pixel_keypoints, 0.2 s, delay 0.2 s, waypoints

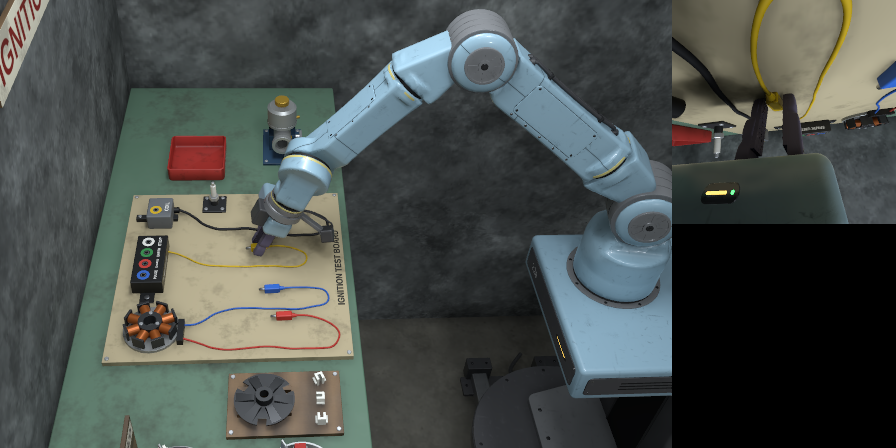R -135 41 1349, -46 69 55, 16 68 -72, 19. Camera 977, 4 -73 -69

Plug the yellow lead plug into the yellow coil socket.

R452461501423527496424539506
